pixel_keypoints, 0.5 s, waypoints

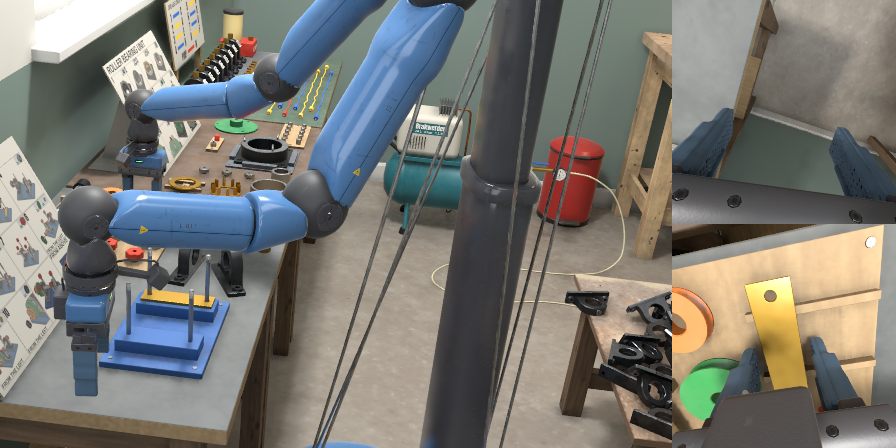R -432 -47 1980, -9 91 41, 99 12 -4, 51. L -332 192 1211, -9 91 41, 9 42 -90, 94. Base. Camera 832, 9 -91 -41

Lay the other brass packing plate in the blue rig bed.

R307392500296465500317469500 L256593500 B500500500
